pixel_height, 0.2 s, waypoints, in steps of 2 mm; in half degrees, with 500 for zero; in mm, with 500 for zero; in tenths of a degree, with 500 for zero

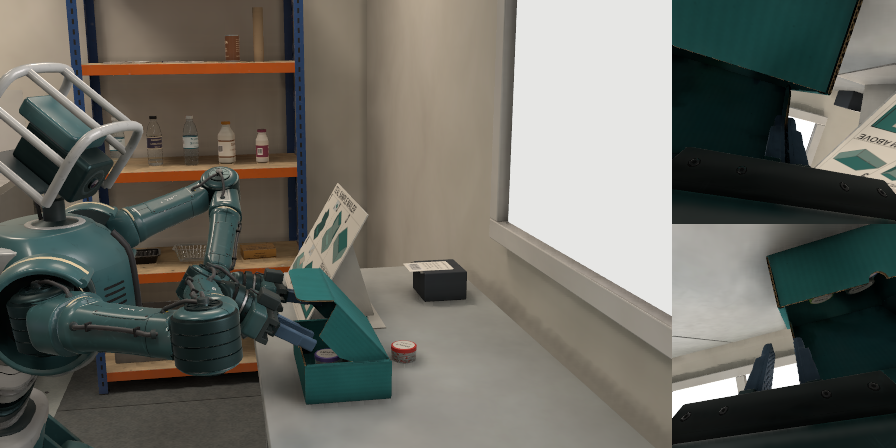R -55 487 1247, 85 51 15, -16 -4 99, 26. L -46 492 1478, 95 23 19, -21 6 98, 2. Base. Camera 1414, 0 22 98, 100 1 0

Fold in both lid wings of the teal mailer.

R313339466500493516500 L315300459500500502498 B500500500
